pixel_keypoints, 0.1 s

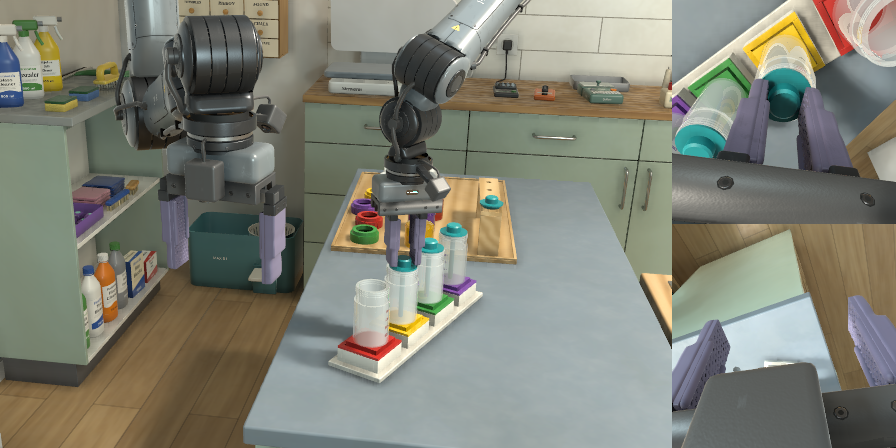R -114 37 828, -2 94 35, -95 -13 29, 94. L 101 47 1216, -2 94 35, -98 6 -21, 25. Base. Camera 605, 2 -94 -35

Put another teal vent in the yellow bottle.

R385382500 L570432500547548499585544502 B500500500
